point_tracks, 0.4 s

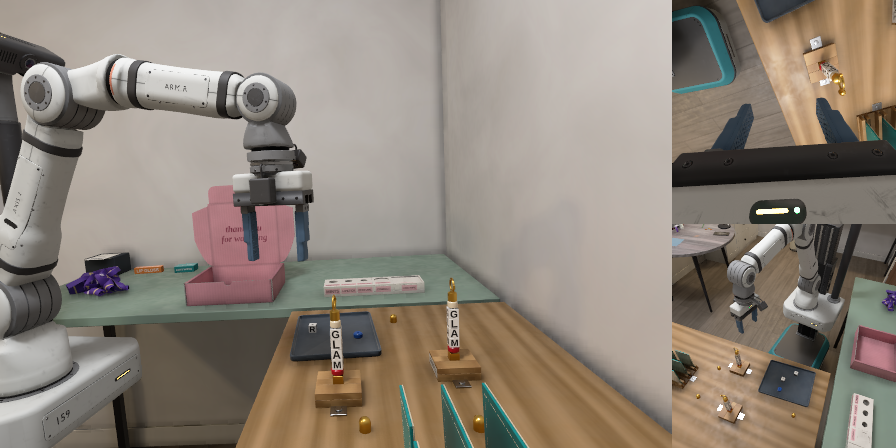R -89 43 604, 5 99 11, 96 -2 -28, 70. Camera 329, -6 -99 -11
0: (271.1, 172.2, 0.590)
1: (249.9, 251.5, 0.617)
2: (304.3, 251.6, 0.591)

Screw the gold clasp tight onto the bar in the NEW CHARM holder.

done
